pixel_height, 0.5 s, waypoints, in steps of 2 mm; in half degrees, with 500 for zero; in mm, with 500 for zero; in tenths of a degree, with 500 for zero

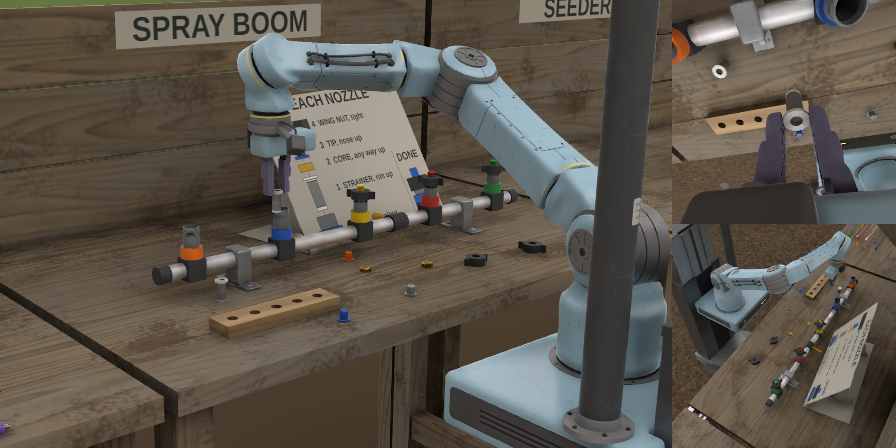R -98 383 1590, 1 100 1, 76 -1 65, 19. Base. Camera 1375, 0 27 96, 100 -1 0

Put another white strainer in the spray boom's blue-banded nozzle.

R275174498500500500492 B500500500
